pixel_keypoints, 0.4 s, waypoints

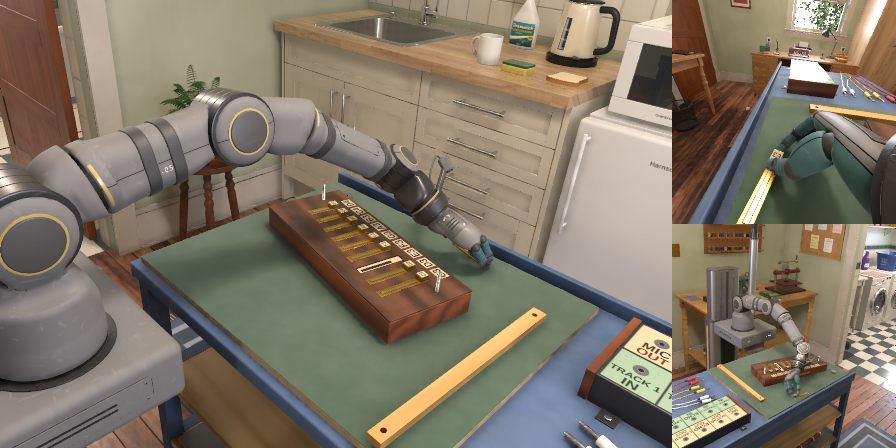R 247 56 966, 51 56 65, 47 46 -76, 5, tips 14 26 105, 13 50 106, 5 37 59. Base. Camera 540, 5 -87 -49

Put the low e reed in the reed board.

R615480478635532485644540490t499507498i501491497m500500496 B500500500
